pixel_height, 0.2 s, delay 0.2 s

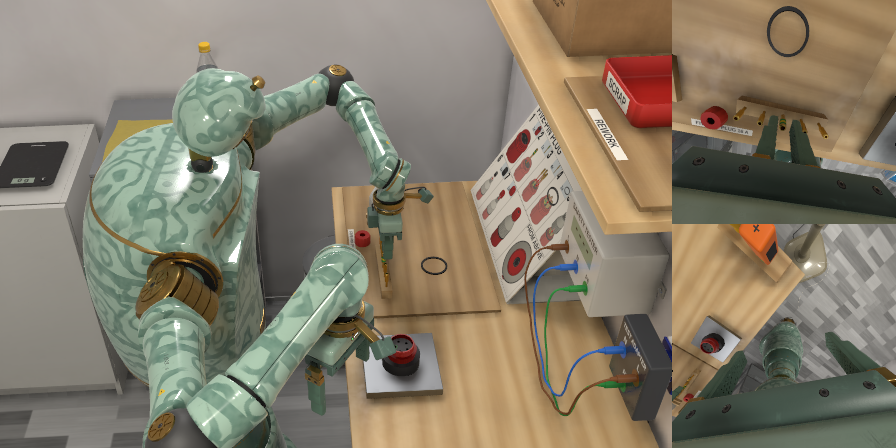R -10 904 758, 0 100 0, -55 0 -84, 110. L 93 1132 1314, -1 100 0, 6 0 -100, 18. Base. Camera 1216, -1 63 78, 100 2 0

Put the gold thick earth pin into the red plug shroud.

R340377312 L386253073500500500500 B500500500
